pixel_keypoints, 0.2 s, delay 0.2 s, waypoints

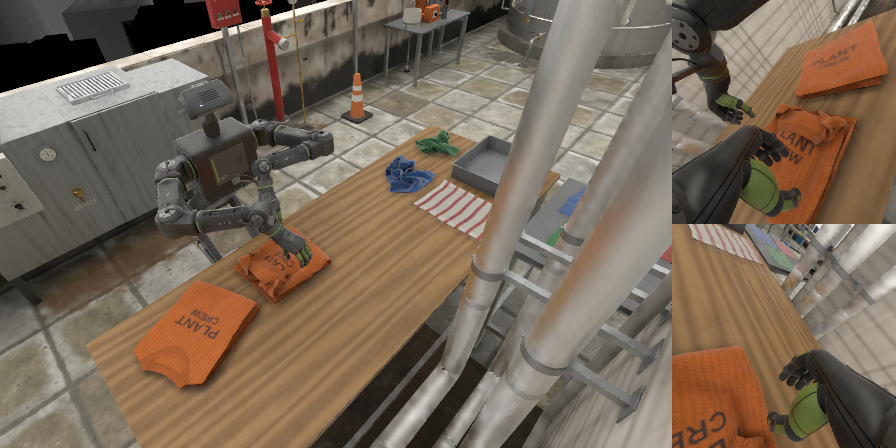R -138 118 1307, 1 74 68, 97 14 -17, 46, tips 15 16 124, 21 77 125, 4 77 125, -13 78 122, -28 80 109. L -264 3 1447, 3 74 67, -24 -64 73, 46, tips 15 -16 124, 21 -77 126, 4 -78 125, -13 -78 122, -27 -80 109. Base. Camera 1113, -4 -73 -68

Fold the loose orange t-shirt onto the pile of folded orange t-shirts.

R469506533460542526482542535t500499500i500501500m500501500r500501500l500500500 L437462523442488524439507518t500500500i500499499m500499500r500499500l500499500 B500500500
